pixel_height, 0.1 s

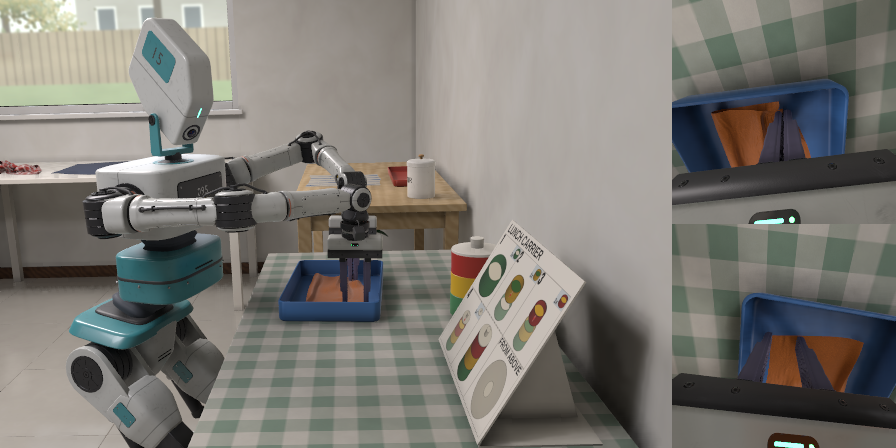R 34 546 1544, -1 100 0, -100 -1 7, 39. L 33 551 1784, -2 100 -6, 100 1 -7, 2. Base. Camera 571, -1 22 98, 100 3 0

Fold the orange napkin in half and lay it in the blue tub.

R356301025 L352275017497500500499
